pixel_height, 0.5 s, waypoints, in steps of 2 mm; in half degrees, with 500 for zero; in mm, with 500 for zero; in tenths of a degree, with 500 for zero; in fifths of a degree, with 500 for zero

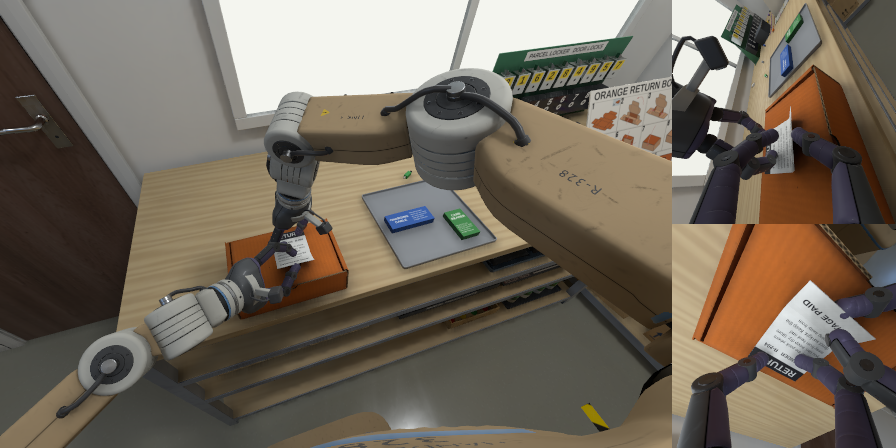R -100 504 408, -16 98 15, -62 1 -79, 29, tips 0 -26 143, 0 20 143. L -87 486 336, 54 41 74, 18 80 -57, 14, tips 0 17 146, 0 -14 146. Base. Head -17 48. Camera 1414, 0 75 67, 100 0 0

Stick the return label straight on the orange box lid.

R289242451498499501519t500492504i500512504 L292260467500500500521t500512500i500491501 E500500
